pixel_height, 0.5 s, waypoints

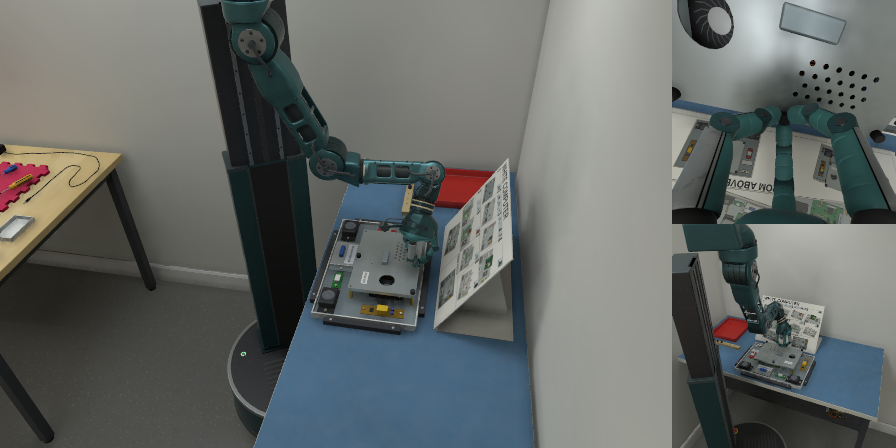R 175 973 1076, 1 100 -1, 48 0 88, 9, tips 0 -13 152, 11 6 151, -11 6 152. Base. Camera 1043, -3 62 79, 100 5 0

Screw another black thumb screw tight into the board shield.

R417258071500425501509t500494500i504502499m496502500 B500500500
